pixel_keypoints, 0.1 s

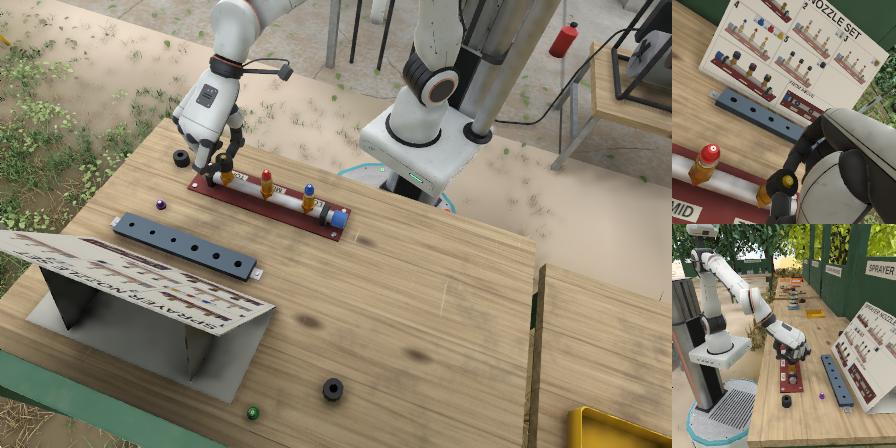R -248 -133 874, -8 55 83, -51 70 -51, 14, tips 24 41 154, 25 90 156, 9 62 92, -14 58 82, -31 59 74. Camera 767, 9 -55 -83

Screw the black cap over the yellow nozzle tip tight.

R379347501391405497384412506t502514495i502486495m500500499r499501498l500500499
